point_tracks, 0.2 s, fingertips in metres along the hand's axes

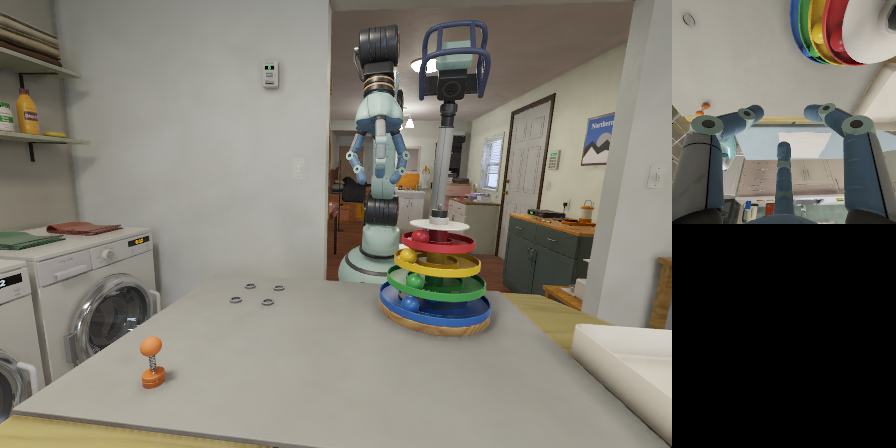R 81 -94 568, -1 100 -7, 82 -3 -57, 53, tips 0 -35 147, 30 17 146, -30 17 147. Base. Camera 321, 2 -99 -17
0: (377.9, 112.2, 0.577)
1: (360.8, 175.9, 0.589)
2: (395.7, 171.1, 0.547)
3 thumb: (0.000, -0.035, 0.147)
4 index: (0.030, 0.017, 0.146)
5 middle: (-0.030, 0.017, 0.147)
base: (0.000, 0.000, 0.000)

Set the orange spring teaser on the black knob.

0: (360.8, 119.8, 0.567)
1: (344.5, 184.5, 0.577)
2: (376.0, 178.1, 0.527)
4 index: (0.030, 0.017, 0.147)
